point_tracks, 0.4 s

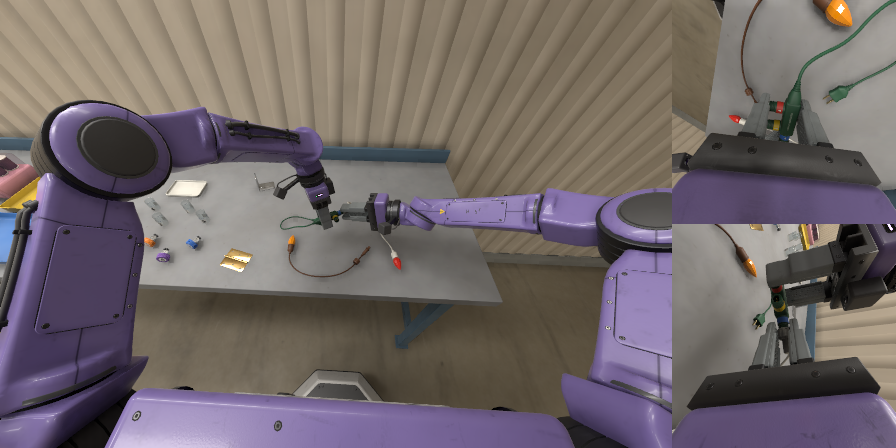R 30 -36 651, -91 -4 42, -23 -78 -58, 17. L -32 -12 638, 21 77 61, -31 -54 78, 39. Camera 593, 0 -63 -78
0: (386.8, 211.6, 0.600)
1: (346.7, 215.8, 0.661)
2: (344.1, 205.4, 0.640)
10: (312.3, 181.7, 0.565)
11: (321.1, 213.4, 0.661)
12: (326.7, 224.4, 0.614)

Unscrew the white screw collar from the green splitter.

0: (386.5, 221.8, 0.634)
1: (345.8, 215.3, 0.677)
2: (345.7, 207.2, 0.630)
10: (312.3, 181.4, 0.564)
11: (321.9, 213.8, 0.657)
12: (326.7, 222.9, 0.618)
